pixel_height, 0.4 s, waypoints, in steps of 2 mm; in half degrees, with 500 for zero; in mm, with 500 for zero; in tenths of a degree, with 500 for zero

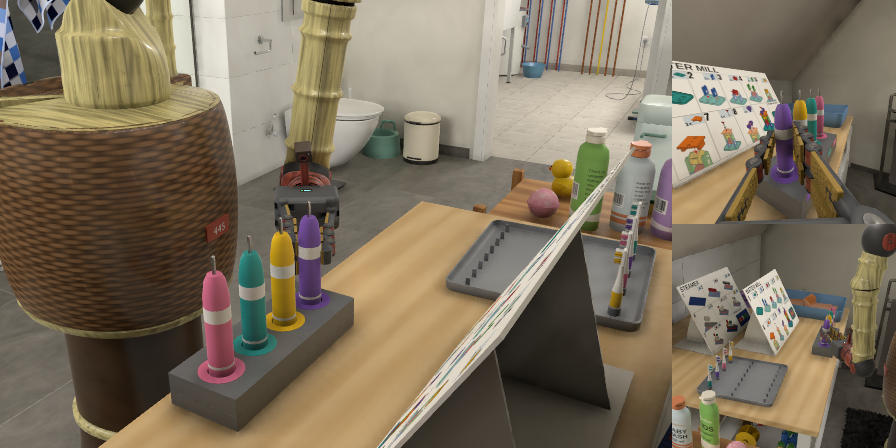R -34 358 760, 6 0 -100, -100 0 -6, 26. Base. Camera 1262, 0 39 92, 100 0 0

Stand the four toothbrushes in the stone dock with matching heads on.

R308251451501500500515
